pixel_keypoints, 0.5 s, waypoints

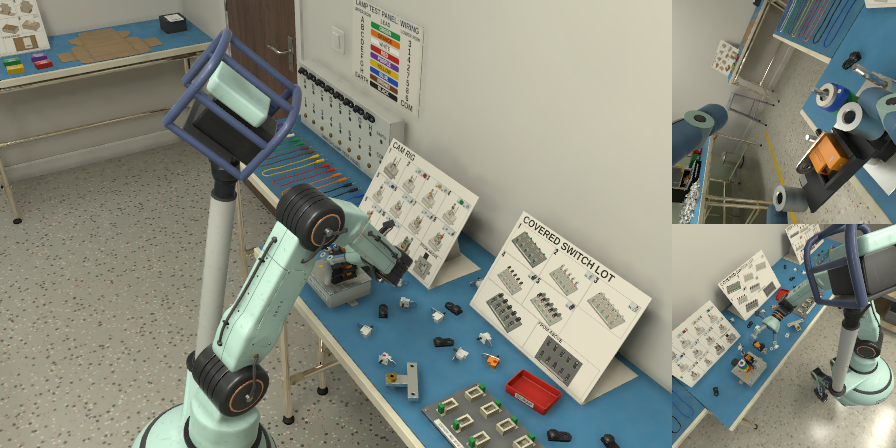R 17 35 1833, -44 -23 87, 12 94 31, 109, tips 0 -54 148, 62 30 148, -59 27 147. Base. Camera 1284, -1 -83 -55

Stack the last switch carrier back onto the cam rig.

R528510531503465531509526527t500500500i480495502m520496501 B500500500
